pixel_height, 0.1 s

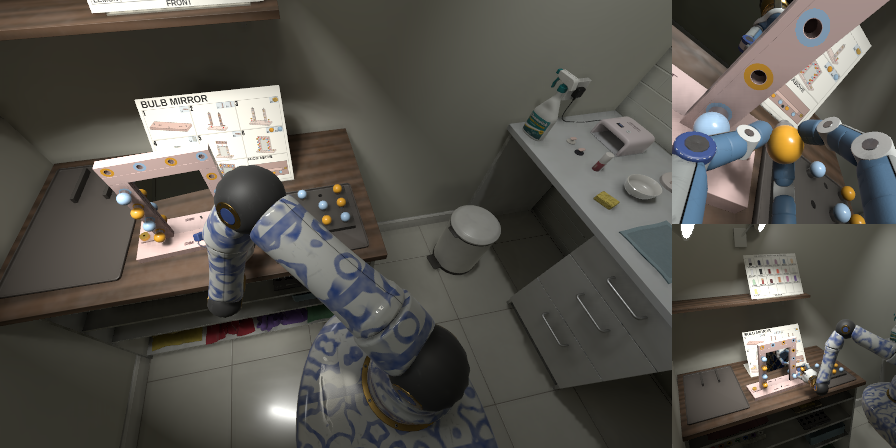R -257 646 474, -7 13 99, 94 -32 11, 23, tips 0 -19 146, 18 10 146, -17 10 146. Base. Head -10 55. Camera 755, 0 82 57, 100 0 0

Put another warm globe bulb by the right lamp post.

R231218115513483487485t500508497i489493494m512493494 B500500500 E500500
